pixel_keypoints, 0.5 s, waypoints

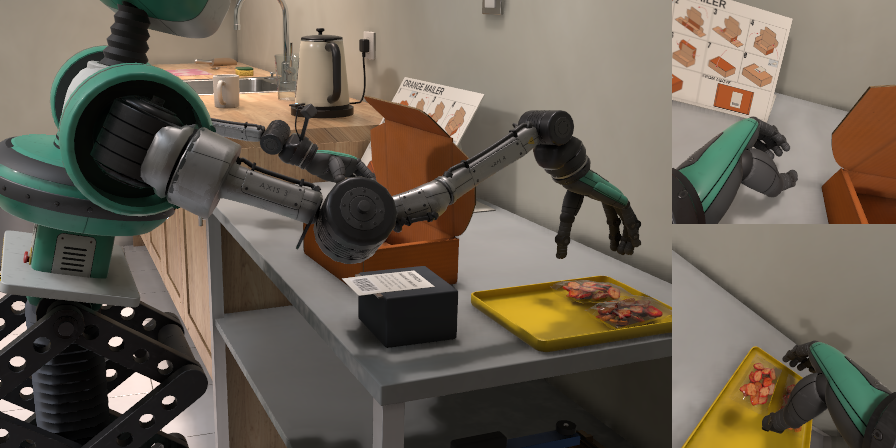R 395 36 1323, 0 96 26, 94 -9 32, 86, tips 15 -4 124, 21 97 125, 4 97 126, -13 98 122, -28 98 106. L 61 -60 1749, 53 77 -36, -72 19 -66, 30, tips 15 -25 124, 21 -69 125, 4 -69 125, -12 -70 121, -27 -72 109. Base. Camera 1249, 0 -96 -26

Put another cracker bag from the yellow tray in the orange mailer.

R756481528725595528777585525t500507500i500494500m500494500r500494500l501494502 L497392500521458502536453499t500500500m500500500r500500500l500500500 B500500500
